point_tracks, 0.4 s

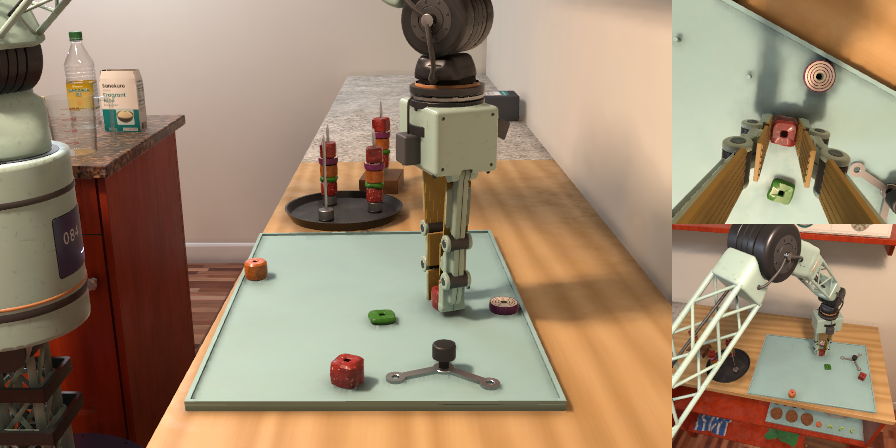R 141 81 1030, 3 95 30, 29 28 -92, 30. Base. Camera 1308, -3 -95 -30
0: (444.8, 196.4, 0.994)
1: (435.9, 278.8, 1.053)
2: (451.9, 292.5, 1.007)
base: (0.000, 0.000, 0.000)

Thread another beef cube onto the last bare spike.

0: (444.4, 191.6, 0.993)
1: (436.4, 274.9, 1.050)
2: (450.7, 287.1, 1.008)
